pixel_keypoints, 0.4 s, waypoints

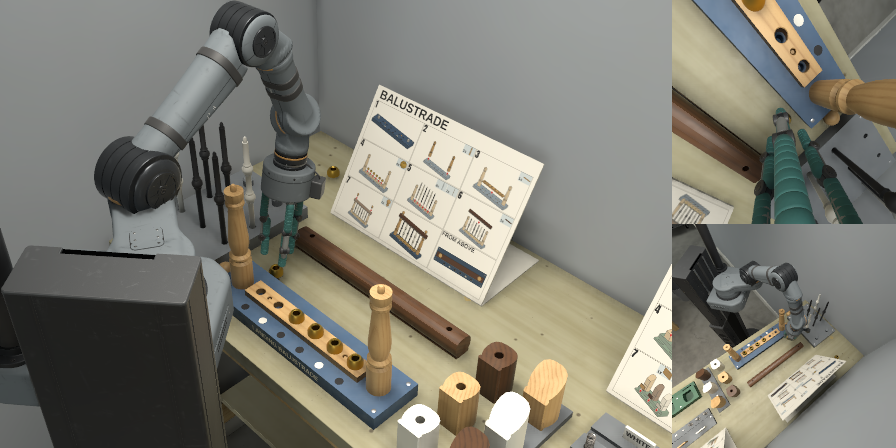R -114 55 1795, -13 86 50, -70 28 -66, 45. Base. Camera 2083, -1 -78 -63

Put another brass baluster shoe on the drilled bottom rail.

R448476506453544506430558507 B500500500
